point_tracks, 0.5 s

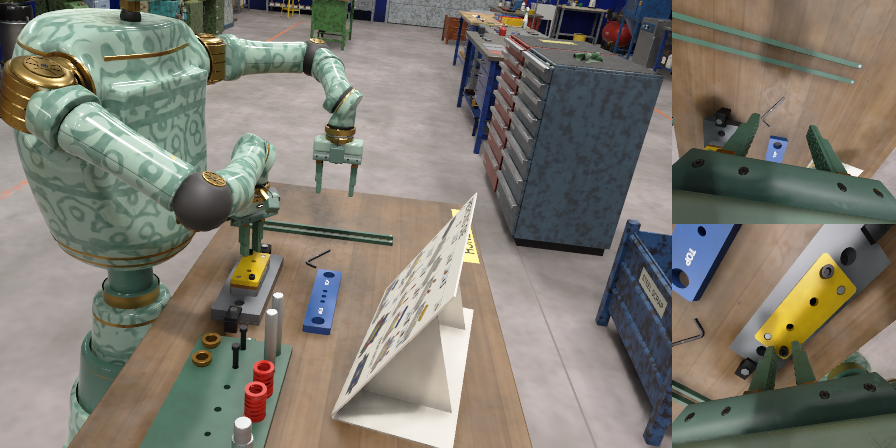R -185 52 1266, -9 91 41, -66 26 -70, 22. L -3 -82 1381, -8 91 40, 99 12 -6, 66. Base. Camera 663, 9 -91 -42
0: (251.2, 195.4, 1.216)
1: (256.9, 244.1, 1.280)
2: (242.1, 249.7, 1.251)
10: (338.3, 138.8, 1.333)
11: (352.0, 190.2, 1.379)
12: (315.9, 186.1, 1.384)
base: (0.000, 0.000, 0.000)

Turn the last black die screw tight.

0: (251.1, 195.6, 1.216)
1: (247.3, 242.6, 1.284)
2: (251.8, 251.3, 1.249)
10: (338.3, 138.9, 1.333)
11: (351.9, 190.3, 1.379)
12: (315.9, 186.2, 1.384)
